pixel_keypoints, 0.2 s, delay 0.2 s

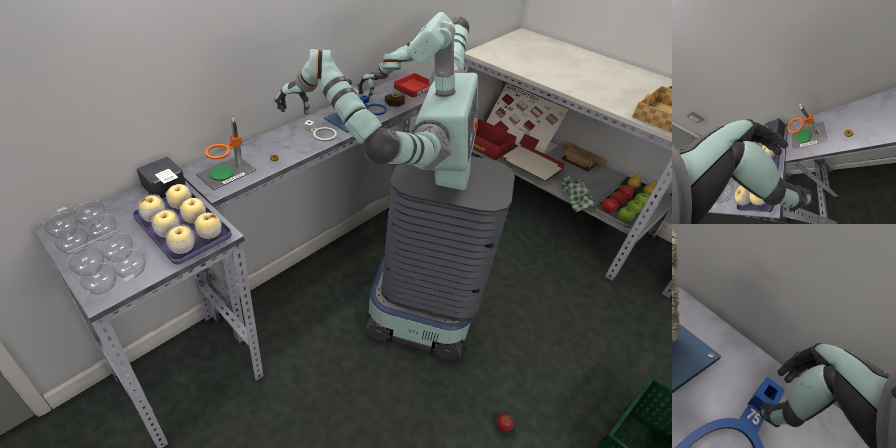R 129 -580 2213, -18 82 54, -66 -51 55, 41, tips 13 13 104, 18 67 105, 3 67 105. L -124 -347 1491, 4 62 78, 95 22 -22, 58, tips 12 -4 104, 18 -75 105, 3 -75 106. Base. Camera 1947, 1 -74 -67

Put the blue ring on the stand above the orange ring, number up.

R533270504531313505523307502t500504500i500492500m500492500 L454276500t500500500i500500500m500501500 B500500500
